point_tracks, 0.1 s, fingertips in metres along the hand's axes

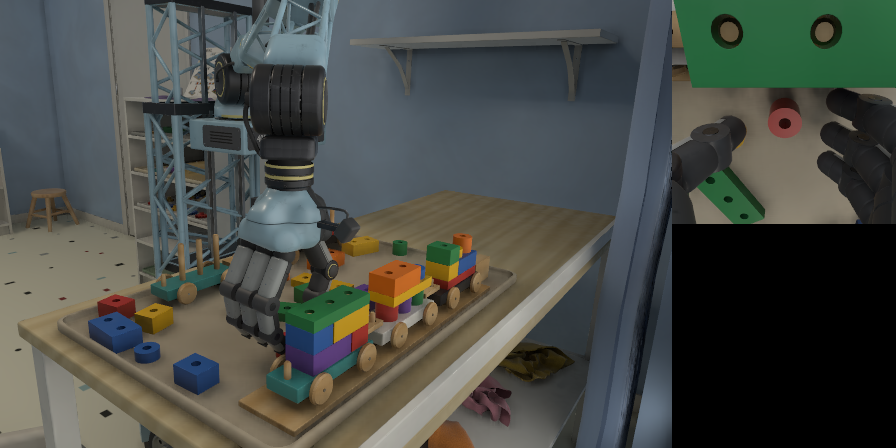R -62 122 675, -3 97 26, -65 18 -74, 63, tips 0 -44 176, 30 42 178, 0 42 179, -30 42 178. Base. Camera 357, 2 -97 -26
0: (287.6, 228.1, 0.644)
1: (309.0, 307.3, 0.705)
2: (263.4, 326.9, 0.644)
3 thumb: (0.000, -0.044, 0.176)
4 index: (0.030, 0.042, 0.178)
5 middle: (0.000, 0.042, 0.179)
6 ring: (-0.030, 0.042, 0.178)
base: (0.000, 0.000, 0.000)

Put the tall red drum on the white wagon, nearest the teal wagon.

0: (287.6, 230.5, 0.645)
1: (308.6, 309.6, 0.705)
2: (263.8, 329.0, 0.646)
3 thumb: (0.000, -0.042, 0.176)
4 index: (0.030, 0.040, 0.178)
5 middle: (0.000, 0.040, 0.179)
6 ring: (-0.030, 0.040, 0.178)
